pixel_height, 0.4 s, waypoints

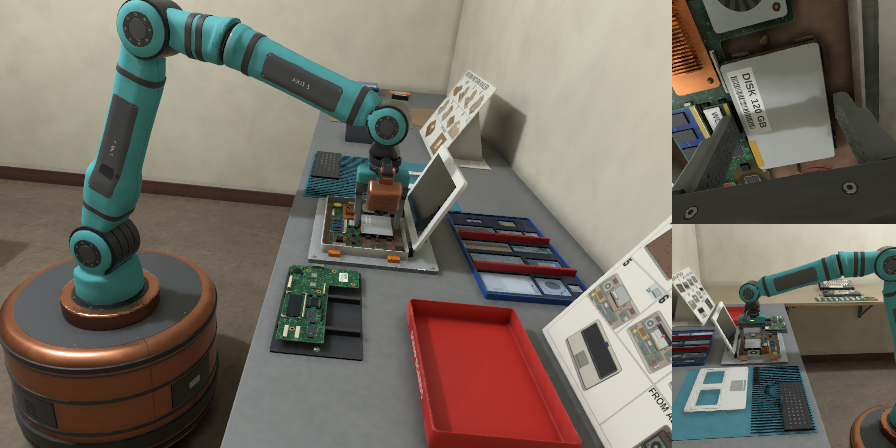R 135 456 1004, 0 100 0, 100 0 -4, 78. Camera 478, 4 43 90, 100 -9 0

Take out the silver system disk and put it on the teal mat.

R376220022499499500487
